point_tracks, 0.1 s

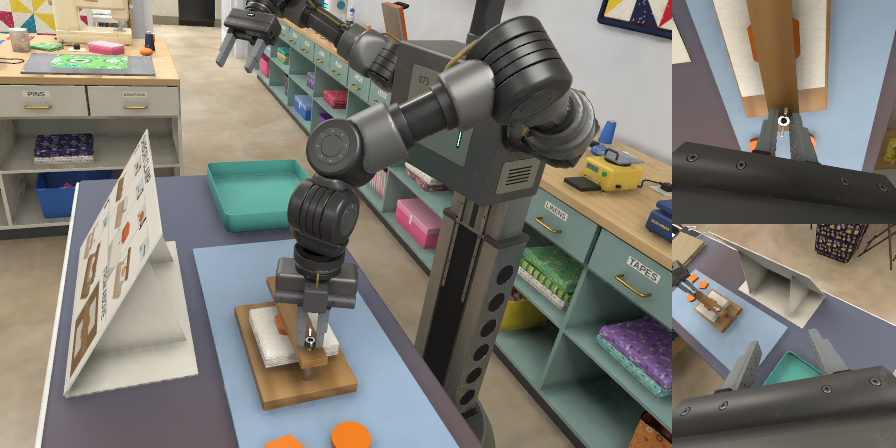R -215 -343 1110, -36 90 -25, -91 -28 31, 61. L -37 166 771, -10 88 46, 99 9 5, 16. Base. Camera 628, 10 -87 -47
0: (256.5, 16.7, 1.140)
1: (250.5, 65.4, 1.098)
2: (218.3, 58.6, 1.123)
10: (316.9, 267.4, 0.715)
11: (321.7, 336.5, 0.772)
12: (297.7, 334.6, 0.770)
base: (0.000, 0.000, 0.000)

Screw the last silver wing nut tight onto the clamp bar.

0: (256.2, 16.8, 1.139)
1: (250.2, 65.5, 1.097)
2: (217.9, 58.6, 1.122)
10: (316.1, 268.6, 0.716)
11: (316.1, 337.2, 0.773)
12: (302.0, 335.8, 0.772)
